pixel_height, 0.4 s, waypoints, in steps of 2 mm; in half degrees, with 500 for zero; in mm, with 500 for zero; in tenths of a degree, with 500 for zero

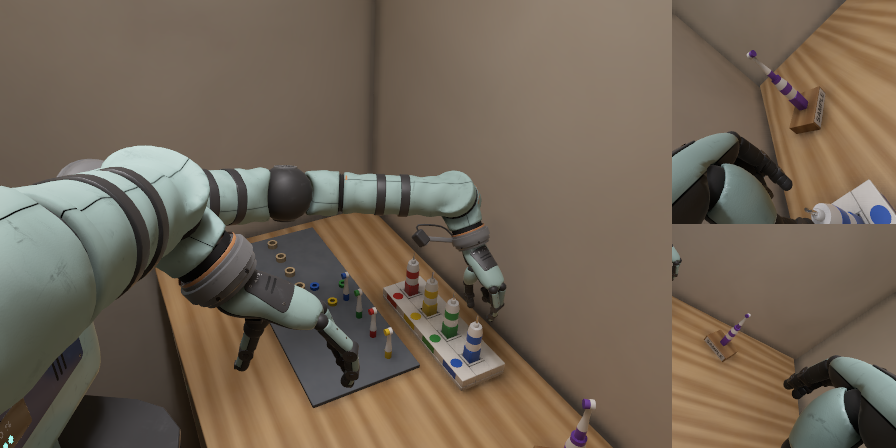R -45 381 350, 0 100 0, 99 0 -10, 81, tips 13 -10 103, 18 89 104, 3 90 105. L 241 636 707, 0 100 0, -59 0 81, 18, tips 12 -18 105, 13 -60 106, 6 -36 63. Base. Camera 1586, -1 54 84, 100 2 0

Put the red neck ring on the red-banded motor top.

R293364603500500500500 L487308480500504497499t501500499i500500500m500500500 B500500500
